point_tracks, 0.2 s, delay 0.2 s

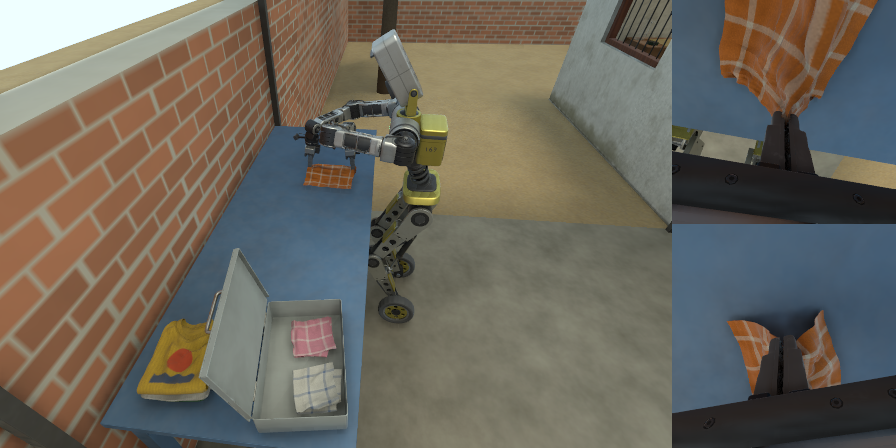R -136 -314 1805, -11 75 66, 13 -64 75, 2. L 88 -297 1780, 13 76 63, 13 -64 75, 2. Base. Camera 1013, -1 -76 -65
0: (310.5, 142.5, 1.726)
1: (308.7, 164.2, 1.796)
2: (309.5, 162.1, 1.813)
10: (349.5, 144.5, 1.705)
11: (352.2, 164.5, 1.789)
12: (351.8, 166.7, 1.772)
base: (0.000, 0.000, 0.000)

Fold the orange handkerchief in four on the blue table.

0: (312.8, 133.6, 1.716)
1: (310.8, 155.9, 1.786)
2: (311.7, 153.6, 1.804)
10: (352.3, 135.8, 1.694)
11: (354.9, 156.3, 1.778)
12: (354.4, 158.7, 1.760)
